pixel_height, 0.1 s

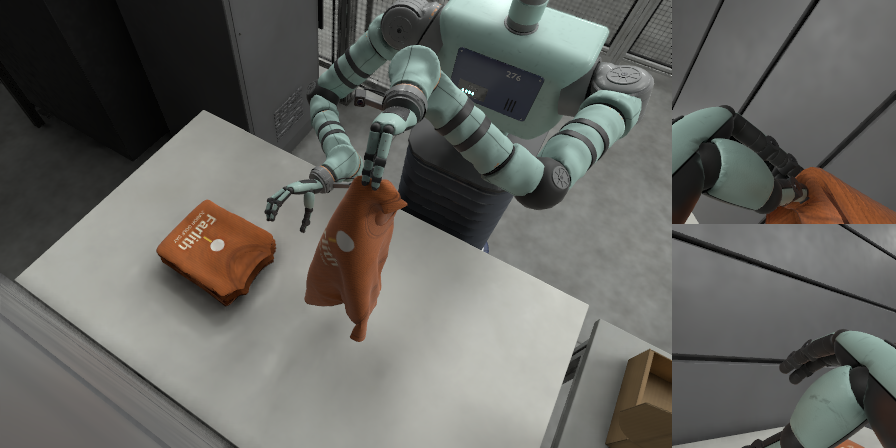R -89 835 529, -31 44 -84, -79 -61 -3, 68, tips 13 -1 104, 18 79 105, 3 79 106. L 56 495 386, -26 57 -78, 19 82 54, 0, tips 11 -30 105, 18 -42 105, 3 -44 107. Base. Camera 1028, 2 85 53, 100 -2 0

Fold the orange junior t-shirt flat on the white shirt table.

R291222191493504490501t500500500i500499500m500500500 L368177536499496500500t507459474i497527483m502517490 B500500500
